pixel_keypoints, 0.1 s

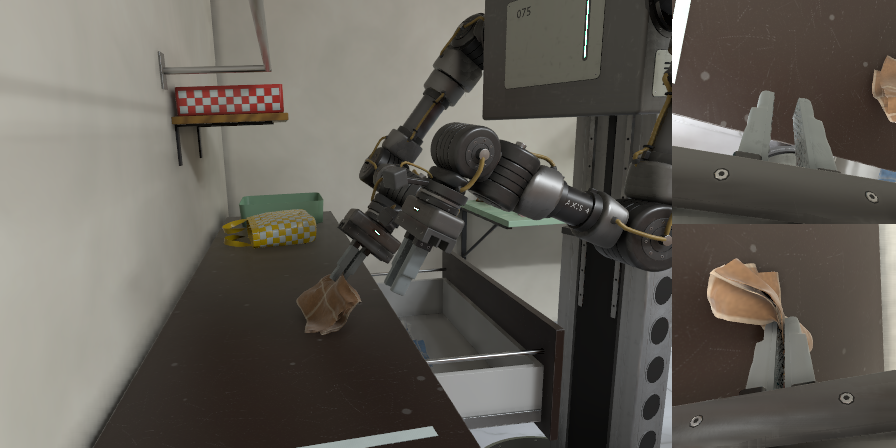R 6 99 879, -59 80 -10, -77 -60 -22, 4. L 88 84 676, -43 89 13, -21 -23 95, 18. Base. Camera 1162, -4 -98 -20

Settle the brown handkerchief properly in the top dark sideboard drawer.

R545507503514589504506581505 L598474500 B500500500
